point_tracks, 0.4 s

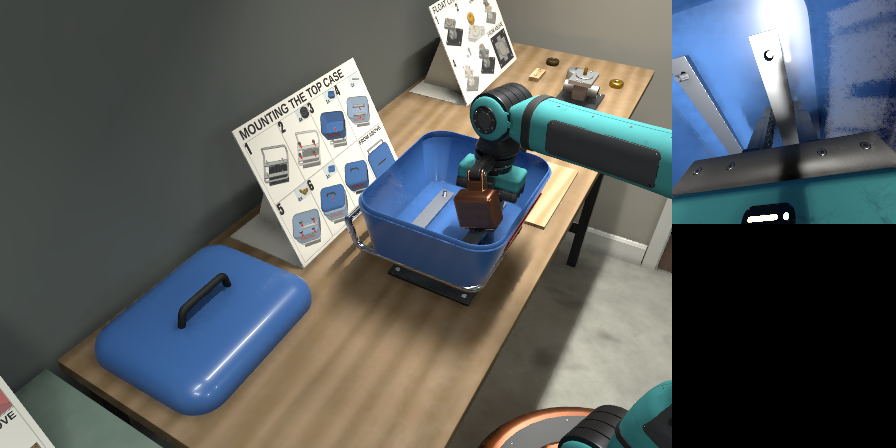R 277 -5 1134, 1 80 60, 84 32 -44, 27. Camera 786, 0 -80 -60
0: (492.2, 165.3, 1.062)
1: (470.9, 216.3, 1.144)
2: (494.8, 224.3, 1.124)

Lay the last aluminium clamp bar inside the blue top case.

0: (491.6, 168.9, 1.067)
1: (472.5, 220.2, 1.147)
2: (491.8, 226.7, 1.130)
